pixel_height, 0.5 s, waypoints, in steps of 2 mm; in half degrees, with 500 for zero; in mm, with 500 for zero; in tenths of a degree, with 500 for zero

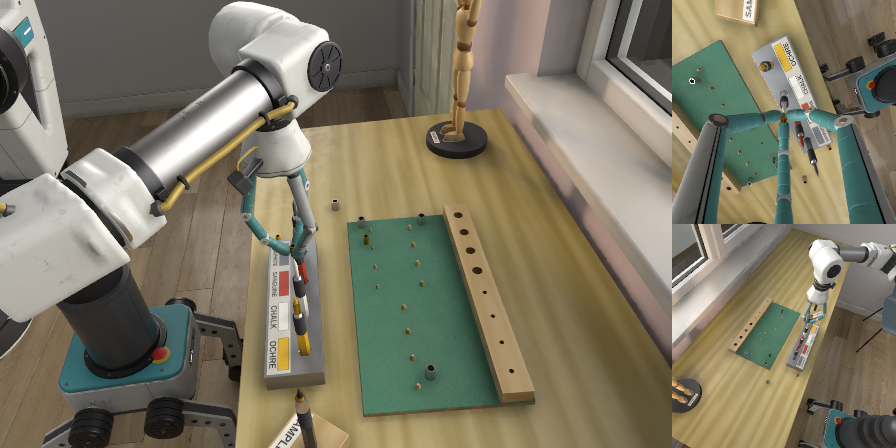R -100 495 533, 0 100 0, -61 0 79, 5, tips 0 -10 199, 8 4 199, -7 4 199. Base. Camera 1411, -5 65 76, 100 8 0

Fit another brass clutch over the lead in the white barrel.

R292253452500500500495t500506498i494495498m506494497
